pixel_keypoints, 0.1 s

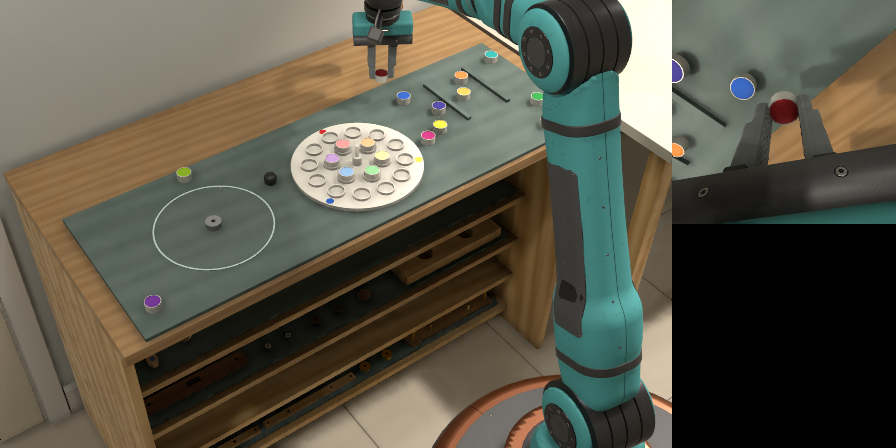R 89 -299 1830, 2 72 69, -100 3 -1, 25. Camera 1123, -2 -72 -69

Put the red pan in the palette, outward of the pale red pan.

R524211474533291475515292475
